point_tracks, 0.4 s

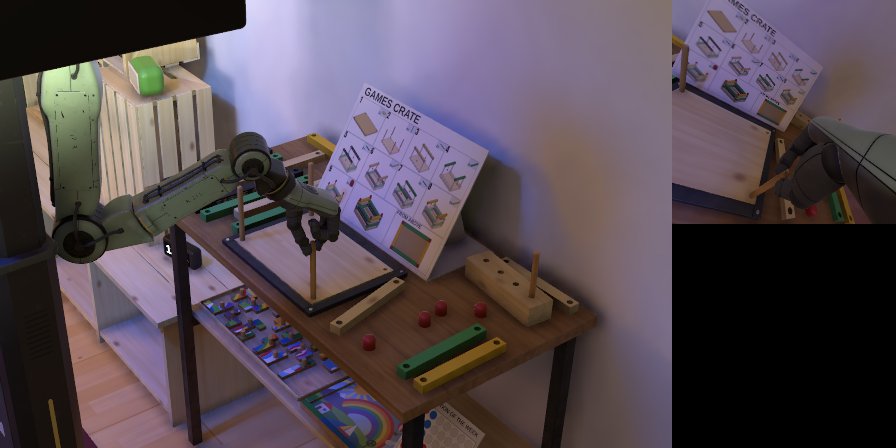R -45 41 2132, 1 86 52, 93 -19 30, 0, tips 15 43 148, 25 67 150, 8 54 84, -13 50 74. Base. Camera 1289, 0 -85 -52
0: (310.8, 190.7, 2.070)
1: (307.3, 245.0, 2.129)
2: (316.9, 242.9, 2.135)
3: (0.015, 0.043, 0.148)
4: (0.025, 0.067, 0.150)
5: (0.008, 0.054, 0.084)
6: (-0.013, 0.050, 0.074)
base: (0.000, 0.000, 0.000)

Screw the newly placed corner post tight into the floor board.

0: (310.8, 190.8, 2.070)
1: (306.7, 245.2, 2.129)
2: (317.4, 243.0, 2.136)
3: (0.021, 0.039, 0.148)
4: (0.021, 0.071, 0.150)
6: (-0.014, 0.049, 0.074)
